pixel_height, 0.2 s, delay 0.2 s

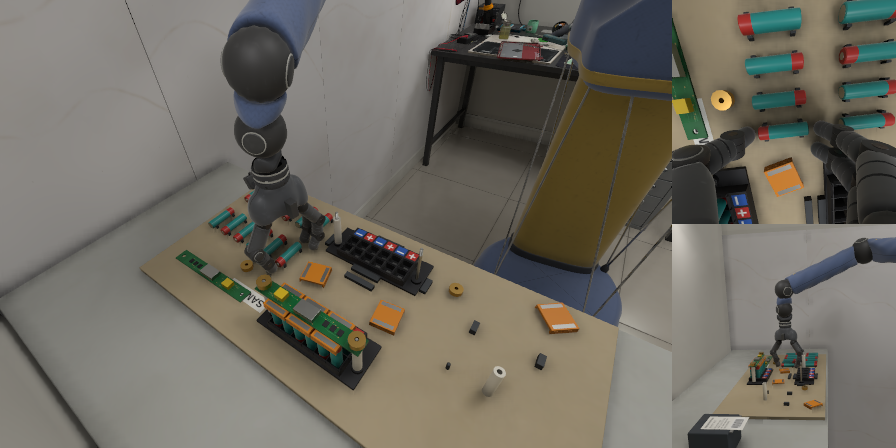R -118 494 464, 2 100 1, 72 -2 69, 75, tips 0 -49 176, 15 48 178, -15 48 178. Base. Camera 529, -3 67 74, 100 5 0

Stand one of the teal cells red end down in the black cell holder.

R289250034500500500488t500509500i500491500m500491500 B500500500
